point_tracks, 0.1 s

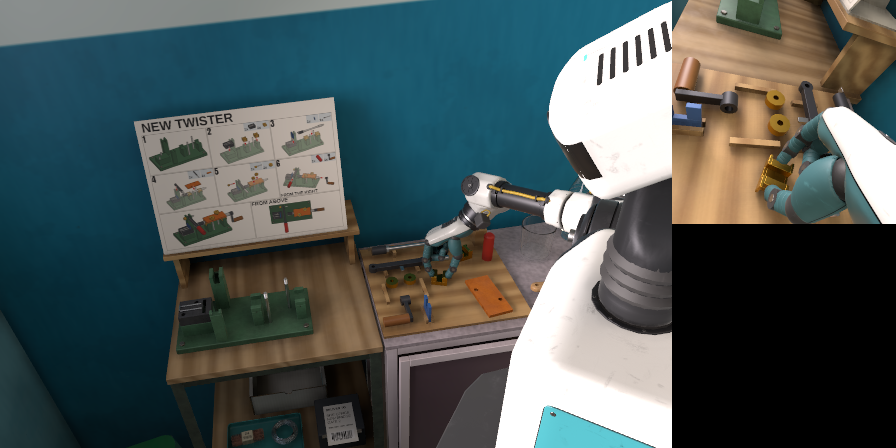R 241 112 1308, 0 93 37, -96 -10 27, 12, tips 15 28 124, 16 65 125, 7 44 68, -10 40 60, -21 39 54. Base. Camera 911, -7 -81 -59
0: (442.3, 223.1, 1.264)
1: (445.9, 272.0, 1.303)
2: (432.1, 270.3, 1.312)
3: (0.015, 0.028, 0.124)
4: (0.016, 0.065, 0.125)
5: (0.007, 0.044, 0.068)
6: (-0.010, 0.040, 0.060)
7: (-0.021, 0.039, 0.054)
base: (0.000, 0.000, 0.000)

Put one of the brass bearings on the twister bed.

0: (442.5, 222.1, 1.262)
1: (443.4, 270.8, 1.303)
2: (434.7, 269.7, 1.309)
3: (0.017, 0.044, 0.119)
4: (0.018, 0.049, 0.120)
5: (0.007, 0.044, 0.065)
6: (-0.010, 0.041, 0.058)
7: (-0.021, 0.040, 0.053)
